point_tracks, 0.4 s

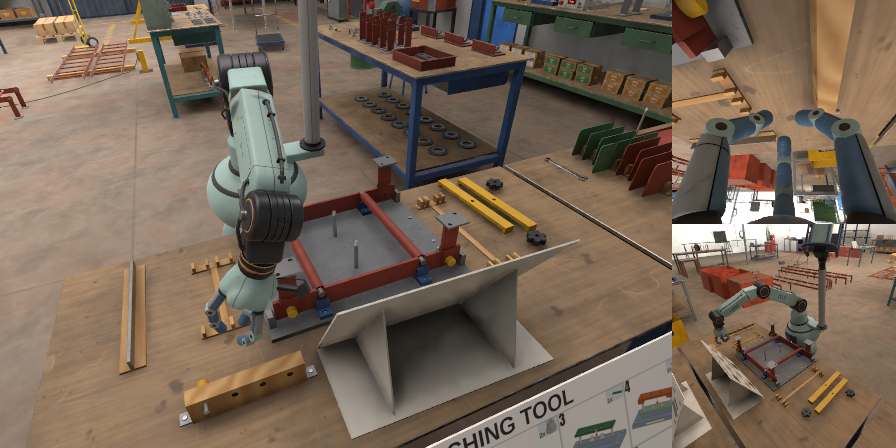R -179 187 712, -34 78 52, -33 42 -85, 30, tips 0 -23 147, 20 12 147, -20 12 147. Base. Camera 676, -4 -81 -58
0: (250.7, 279.3, 0.649)
1: (242.9, 318.1, 0.733)
2: (227.5, 336.0, 0.690)
3: (0.000, -0.023, 0.147)
4: (0.020, 0.012, 0.147)
5: (-0.020, 0.012, 0.147)
base: (0.000, 0.000, 0.000)

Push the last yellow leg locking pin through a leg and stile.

0: (204.9, 282.8, 0.639)
1: (212.4, 328.8, 0.716)
2: (205.7, 349.6, 0.671)
4: (0.020, 0.012, 0.146)
5: (-0.021, 0.012, 0.146)
